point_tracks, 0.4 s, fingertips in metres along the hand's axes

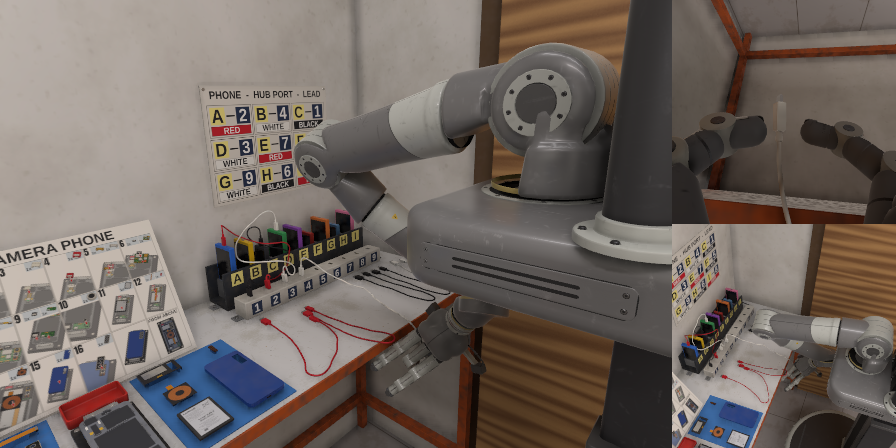R 201 313 972, -28 64 72, -82 24 -53, 27, tips 0 -26 157, 30 125 157, 0 24 160, -30 124 158. Base. Camera 1267, -4 -96 -27
0: (444.4, 333.6, 0.886)
1: (427.5, 352.2, 0.985)
2: (413.3, 360.4, 0.960)
3 thumb: (0.000, -0.026, 0.157)
4 index: (0.030, 0.125, 0.157)
5 middle: (0.000, 0.024, 0.160)
6 ring: (-0.030, 0.124, 0.158)
base: (0.000, 0.000, 0.000)

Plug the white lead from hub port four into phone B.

0: (442.8, 329.2, 0.886)
1: (429.9, 351.8, 0.980)
2: (415.7, 360.4, 0.956)
3 thumb: (0.000, -0.026, 0.158)
6 ring: (-0.030, 0.125, 0.157)
